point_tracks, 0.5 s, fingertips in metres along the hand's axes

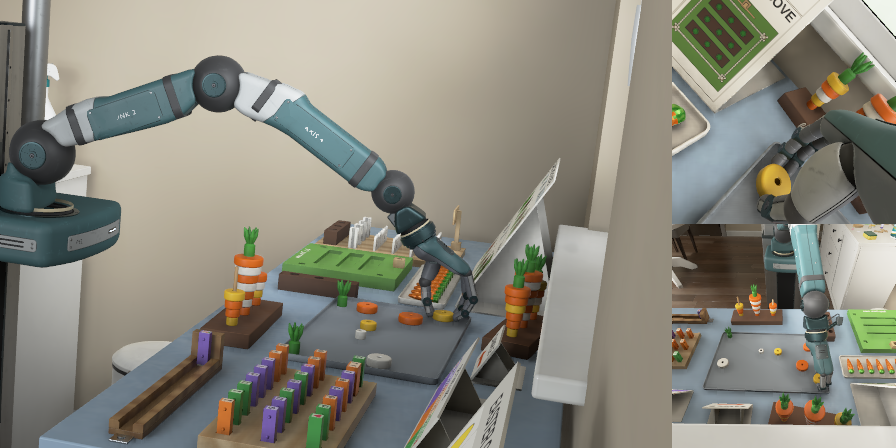R 193 156 2003, -10 98 18, 99 11 -6, 31, tips 15 24 124, 24 69 125, 6 70 125. Base. Camera 515, 10 -98 -18
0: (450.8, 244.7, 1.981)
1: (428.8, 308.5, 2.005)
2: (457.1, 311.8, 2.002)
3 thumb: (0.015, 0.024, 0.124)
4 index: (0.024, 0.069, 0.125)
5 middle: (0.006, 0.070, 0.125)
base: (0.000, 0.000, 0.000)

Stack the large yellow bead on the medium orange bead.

0: (437.3, 225.7, 1.966)
1: (419.5, 290.6, 1.990)
2: (439.6, 293.0, 1.987)
3 thumb: (0.016, 0.036, 0.121)
4 index: (0.023, 0.061, 0.123)
5 middle: (0.006, 0.064, 0.123)
